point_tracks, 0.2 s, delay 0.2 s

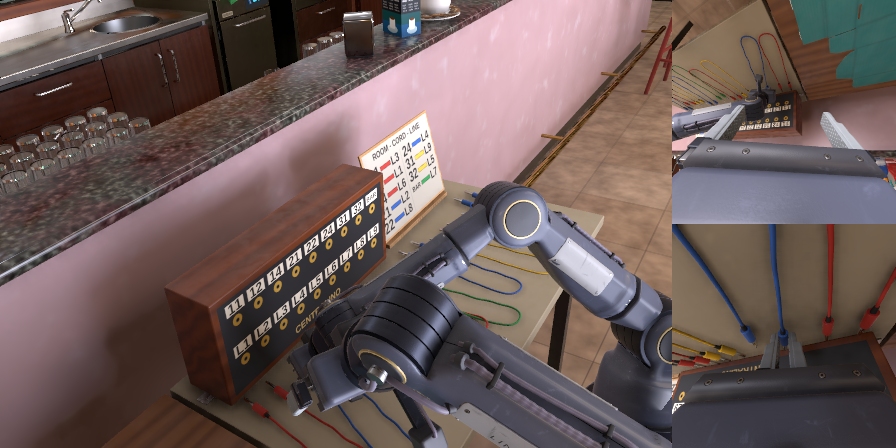R -48 268 1128, -26 48 84, -82 35 -46, 12. L 9 179 686, -21 42 88, -89 30 -35, 110. Base. Camera 832, -8 -85 -51
0: (325.2, 347.5, 1.027)
1: (316.4, 363.7, 1.135)
2: (301.9, 371.7, 1.120)
10: (371.1, 357.7, 0.580)
11: (290.6, 405.3, 0.663)
12: (392.8, 360.3, 0.708)
base: (0.000, 0.000, 0.000)

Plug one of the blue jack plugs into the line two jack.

0: (319.0, 325.8, 1.014)
1: (299.7, 349.9, 1.111)
2: (292.0, 356.1, 1.098)
10: (371.4, 357.6, 0.580)
11: (290.8, 405.2, 0.663)
12: (393.0, 360.2, 0.708)
